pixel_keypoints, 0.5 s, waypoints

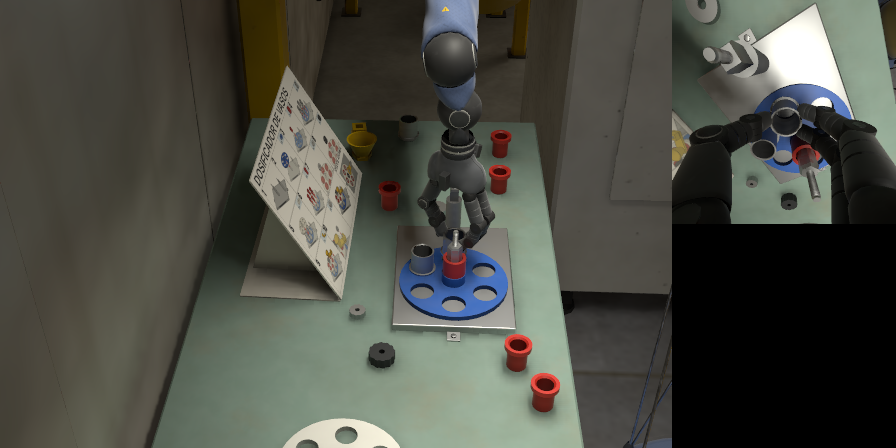R 221 15 1808, 4 81 59, 80 33 -50, 31, tips 0 -26 176, 15 26 178, -15 27 178. Base. Camera 2009, -3 -80 -60

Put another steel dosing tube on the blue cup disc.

R617432501607507499623516503t500521492i500483494m500482494 B500500500
